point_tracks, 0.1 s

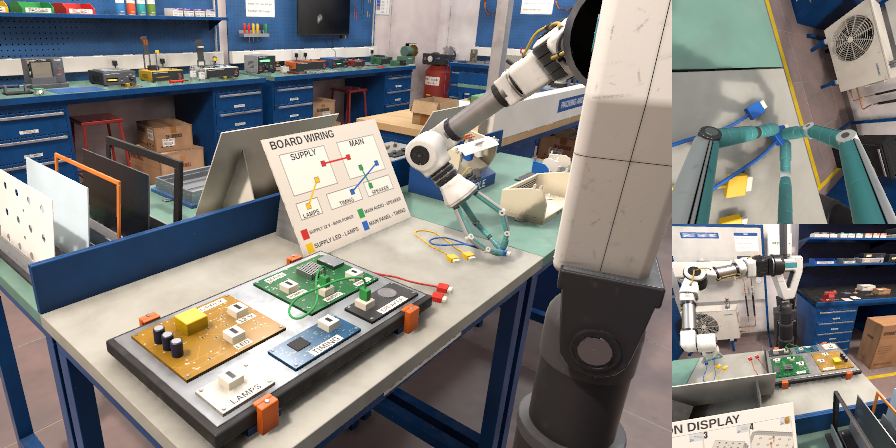R 389 56 1220, 62 78 0, -1 2 -100, 8, tips 0 -14 198, 2 1 194, -12 9 199. Base. Camera 1377, 2 -93 -37
0: (469.4, 206.9, 1.220)
1: (499.2, 246.7, 1.234)
2: (502.9, 247.4, 1.206)
3: (0.000, -0.014, 0.198)
4: (0.002, 0.001, 0.194)
5: (-0.012, 0.009, 0.199)
base: (0.000, 0.000, 0.000)

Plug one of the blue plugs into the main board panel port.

0: (474.7, 197.3, 1.209)
1: (501.9, 239.2, 1.225)
2: (504.8, 239.9, 1.205)
3: (0.000, 0.002, 0.194)
4: (-0.006, -0.004, 0.191)
5: (0.006, -0.008, 0.190)
